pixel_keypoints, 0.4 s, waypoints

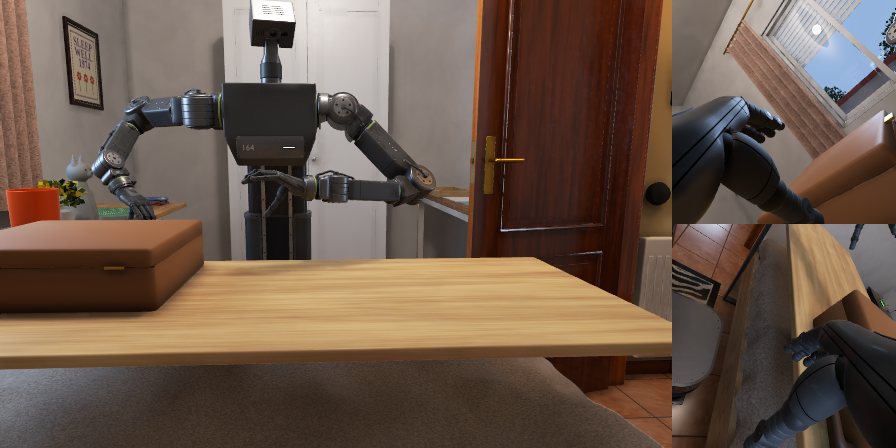R -562 9 1323, 0 99 15, 93 6 -37, 81, tips 12 -10 103, 18 89 104, 3 89 106, -11 90 102, -23 86 87. L -195 -66 1131, -79 58 -18, 52 80 30, 81, tips 12 9 103, 18 -87 105, 3 -89 105, -11 -89 102, -23 -87 86. Base. Camera 1090, 0 -99 -15

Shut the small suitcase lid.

R303442504294503503318506505t500499500i500500500m500501500l500502500 L463413504438479503414430501t500500500i500499500m500499500r500499500l500500500 B500500500
